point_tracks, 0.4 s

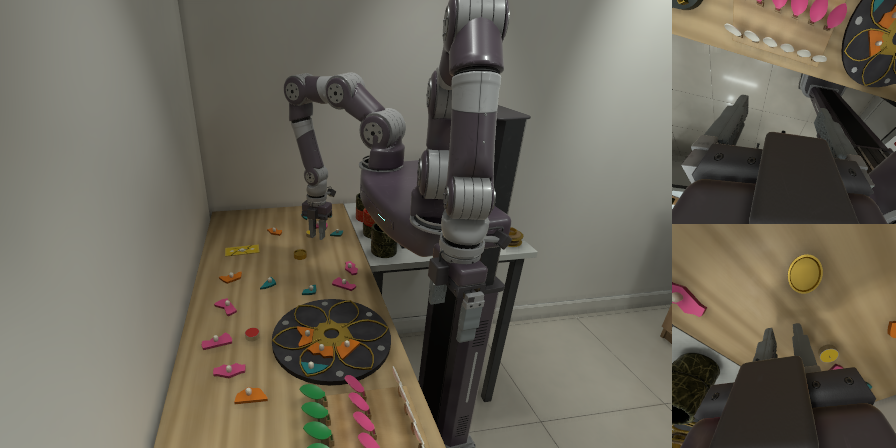R -65 37 1501, 0 90 43, -91 -17 37, 26. L 202 159 744, 0 89 45, -25 -44 86, 94. Base. Camera 1574, 0 -89 -45
0: (315.9, 202.3, 1.449)
1: (322.5, 234.6, 1.492)
2: (310.9, 232.3, 1.509)
10: (458.7, 255.0, 0.690)
11: (435.1, 294.6, 0.793)
12: (466.5, 335.1, 0.695)
base: (0.000, 0.000, 0.000)

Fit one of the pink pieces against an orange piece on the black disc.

0: (315.0, 189.9, 1.548)
1: (321.6, 220.1, 1.597)
2: (310.0, 218.8, 1.607)
10: (458.7, 254.8, 0.690)
11: (435.1, 294.4, 0.793)
12: (466.6, 334.9, 0.695)
